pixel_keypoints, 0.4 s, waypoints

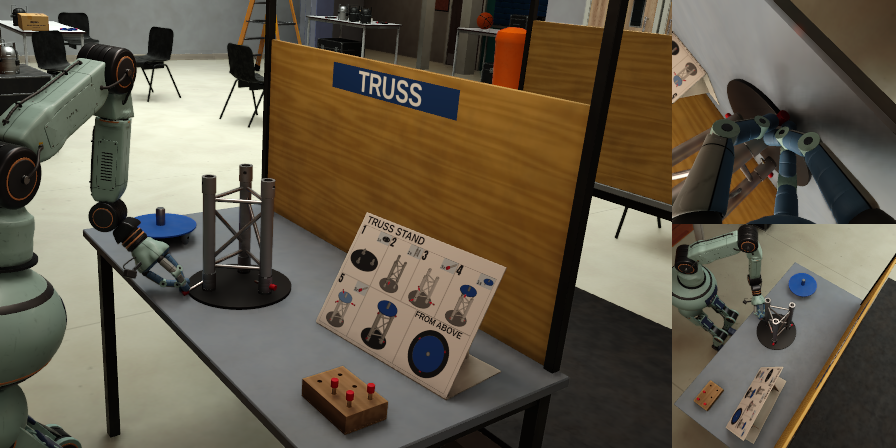R -375 156 1743, 68 72 17, -44 21 87, 10, tips 0 -16 145, -14 -9 136, 3 5 144. Base. Camera 1484, 6 -94 -33

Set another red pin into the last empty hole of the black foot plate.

R314539503349591504347592499t500504499i507505506m499489498 B500500500
